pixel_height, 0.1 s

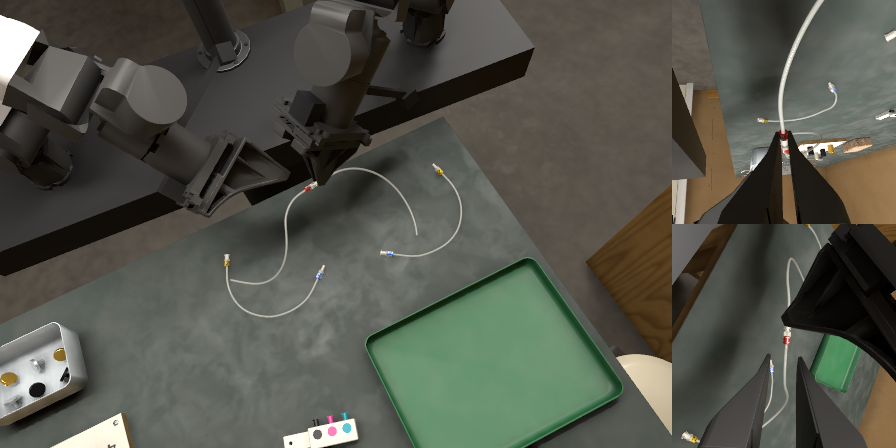R -132 520 304, 67 70 -24, 57 -70 -44, 22. L -79 549 311, -49 72 -50, 67 -6 -74, 6. Camera 637, -10 91 40, 99 11 0

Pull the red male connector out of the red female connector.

R287179102501498501500 L321175088500500500494
